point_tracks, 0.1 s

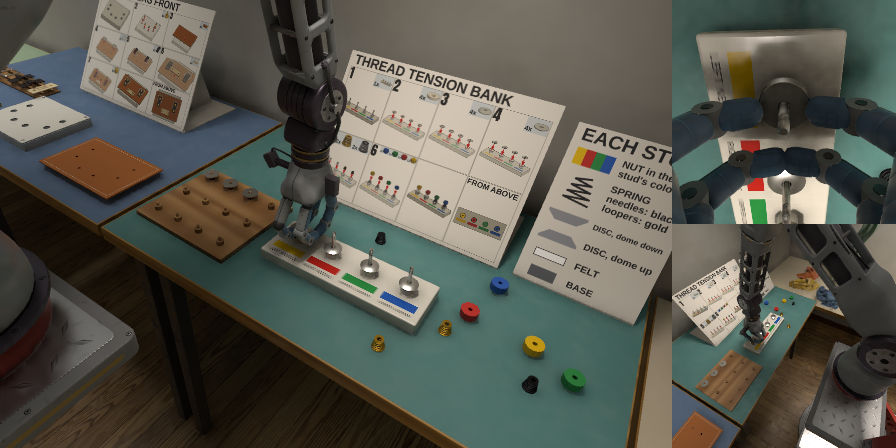R -50 17 823, -7 79 61, 54 -49 69, 25, tips 18 -20 131, 18 21 131, -18 6 131, -18 -6 131. Base. Camera 575, 6 -78 -62
0: (308.5, 174.8, 0.749)
1: (299.0, 239.4, 0.808)
2: (313.6, 226.6, 0.838)
3: (0.018, -0.020, 0.131)
4: (0.018, 0.021, 0.131)
5: (-0.018, 0.006, 0.131)
6: (-0.018, -0.006, 0.131)
base: (0.000, 0.000, 0.000)

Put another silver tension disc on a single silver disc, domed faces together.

0: (308.6, 175.2, 0.750)
1: (299.1, 239.7, 0.808)
2: (313.8, 226.8, 0.839)
3: (0.018, -0.021, 0.131)
4: (0.018, 0.022, 0.131)
5: (-0.018, 0.007, 0.131)
6: (-0.018, -0.007, 0.131)
